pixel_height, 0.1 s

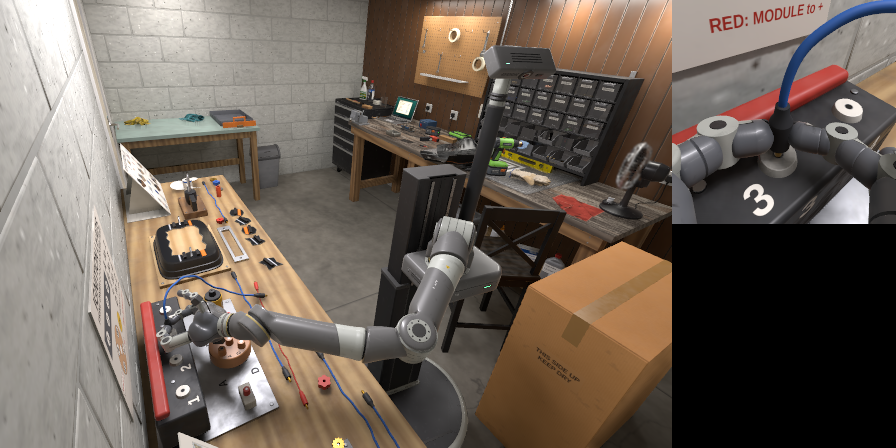R -419 732 690, -95 25 21, 20 -3 98, 9, tips 0 -20 157, 30 94 176, 0 13 161, -30 94 176. Base. Camera 867, 3 49 87, 100 -5 0

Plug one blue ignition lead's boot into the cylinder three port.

R167325128500500500491t500509495i500499500m500486492r500499500 B500500500
